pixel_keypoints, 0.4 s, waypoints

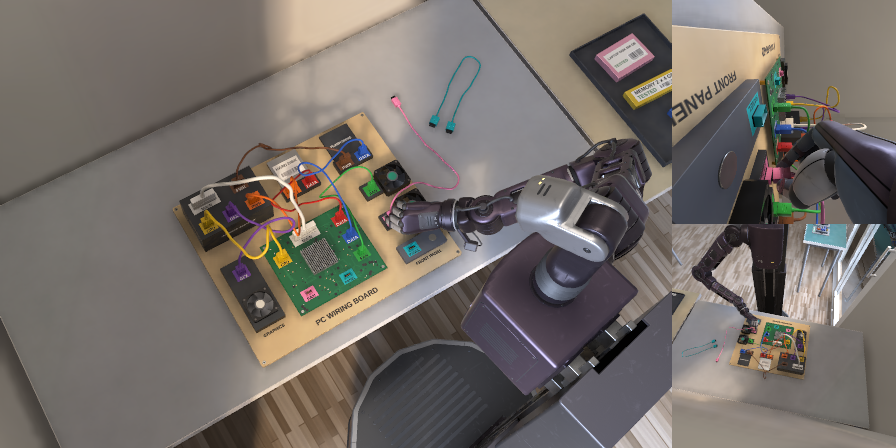R 119 -18 1698, -54 -25 80, -83 32 -46, 0, tips 5 35 102, 13 53 106, 6 38 53, -8 36 47, -18 35 43. Base. Camera 1583, 3 -40 -92

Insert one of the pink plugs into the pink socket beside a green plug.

R595500504563484506552489504t512525487i507465480m500500500r500500500l501499501 B500499500
